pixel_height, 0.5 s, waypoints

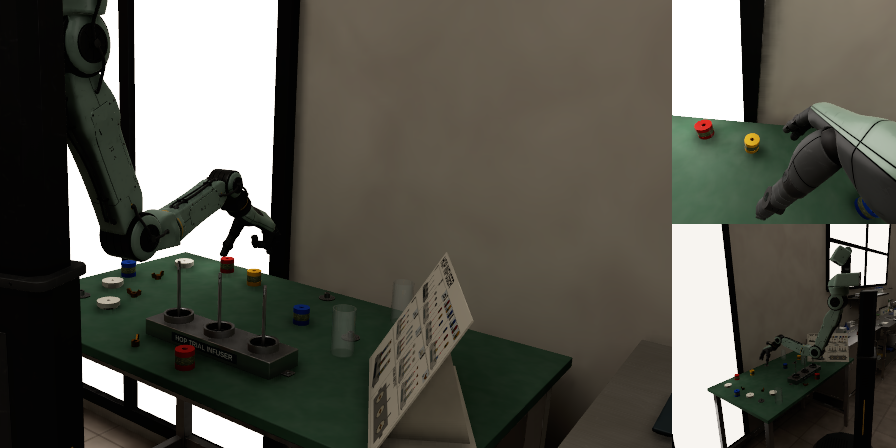R -213 519 1888, -22 92 32, 83 0 56, 115, tips 21 -12 148, 30 124 149, 8 120 150, -13 48 79. Base. Camera 660, 1 23 97, 100 -5 0

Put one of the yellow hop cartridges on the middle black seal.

R248247137500503500492t499506501i501493500m500497499r500500500 B500500500
